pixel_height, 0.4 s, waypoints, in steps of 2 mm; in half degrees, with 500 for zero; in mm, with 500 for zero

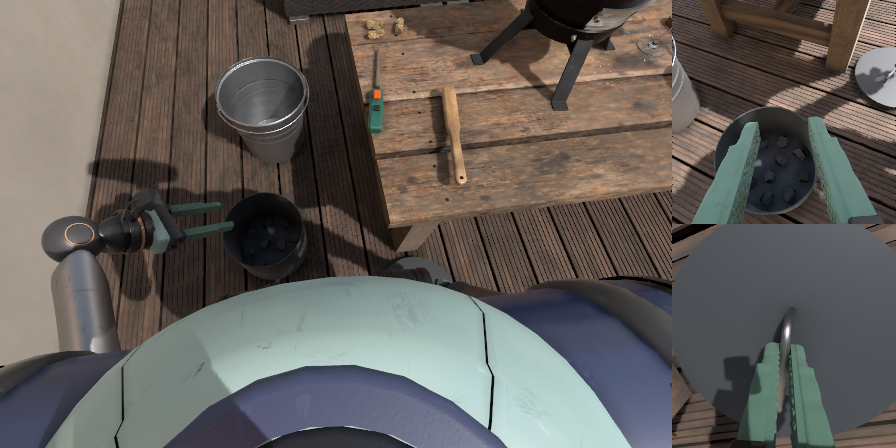R 271 949 140, -6 99 16, -28 13 -95, 7. L -227 566 236, 59 68 44, 59 0 -80, 40. Camera 1005, 0 93 36, 100 0 0

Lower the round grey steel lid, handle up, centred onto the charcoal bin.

R456308034502500497493 L219216219
